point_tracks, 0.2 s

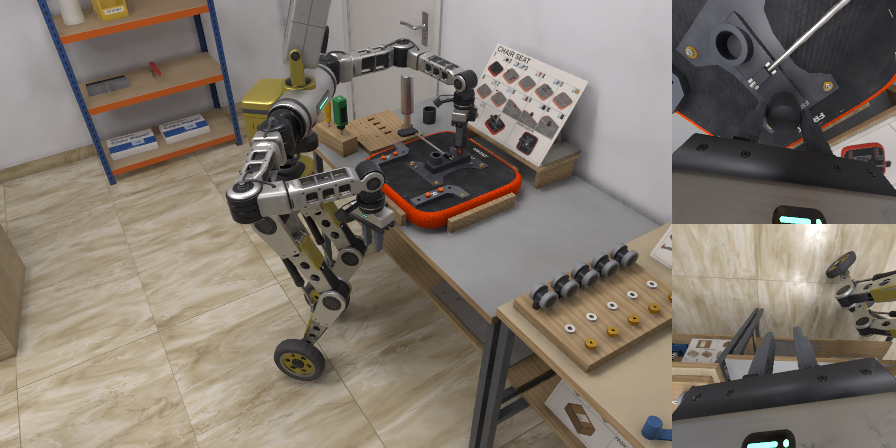R 96 50 1405, 8 77 63, -69 -41 60, 26. L 428 -294 1876, 7 78 62, 42 -59 69, 47. Base. Camera 1127, -7 -78 -62
0: (370.2, 205.4, 1.329)
1: (378.9, 246.4, 1.391)
2: (365.8, 238.6, 1.419)
10: (462.4, 105.5, 1.802)
11: (462.4, 132.8, 1.899)
12: (457.3, 142.2, 1.853)
base: (0.000, 0.000, 0.000)

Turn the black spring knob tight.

0: (370.2, 205.5, 1.329)
1: (378.9, 246.5, 1.391)
2: (365.8, 238.7, 1.419)
10: (462.5, 105.6, 1.801)
11: (465.4, 134.5, 1.889)
12: (454.5, 140.7, 1.862)
